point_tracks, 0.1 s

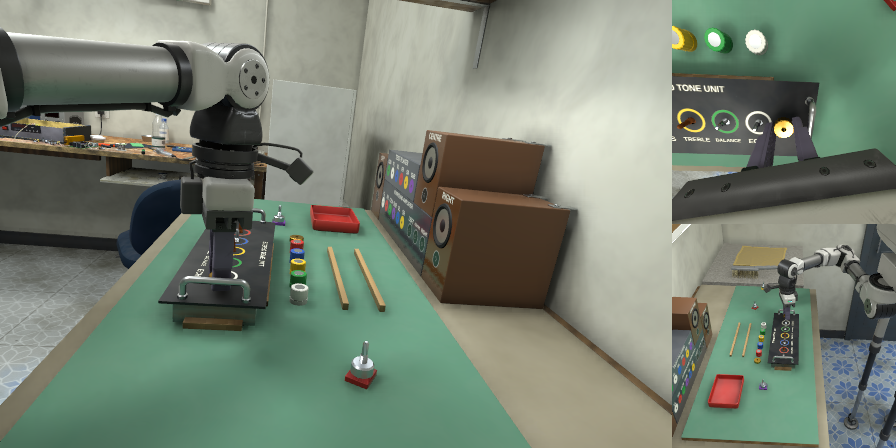R -139 60 489, -12 96 27, 37 29 -88, 25. Base. Camera 272, 12 -95 -27
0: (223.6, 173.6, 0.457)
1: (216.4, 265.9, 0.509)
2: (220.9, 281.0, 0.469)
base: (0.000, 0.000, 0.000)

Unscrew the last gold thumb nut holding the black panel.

0: (224.0, 173.5, 0.458)
1: (214.2, 270.2, 0.496)
2: (224.5, 275.8, 0.484)
